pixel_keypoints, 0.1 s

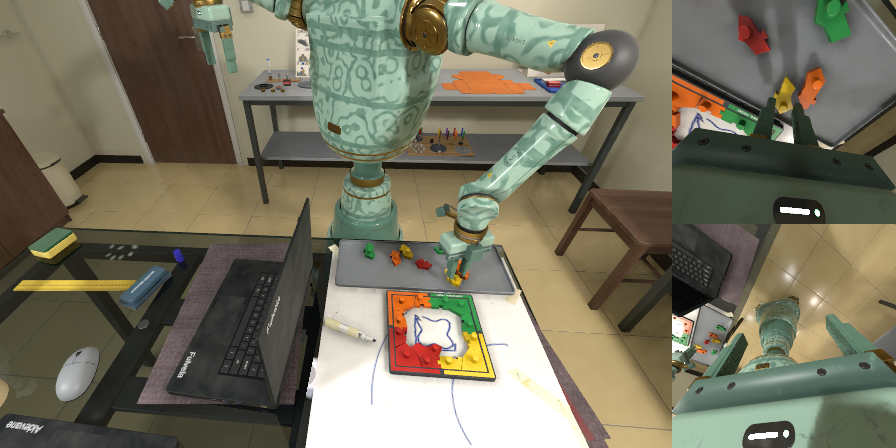R -285 -399 800, 3 78 63, -65 -46 60, 110. L 298 118 796, 3 78 62, 96 -18 19, 24. Base. Camera 1390, -3 -78 -63

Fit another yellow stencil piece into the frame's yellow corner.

R372172500 L630520505627572504611577504 B500500500
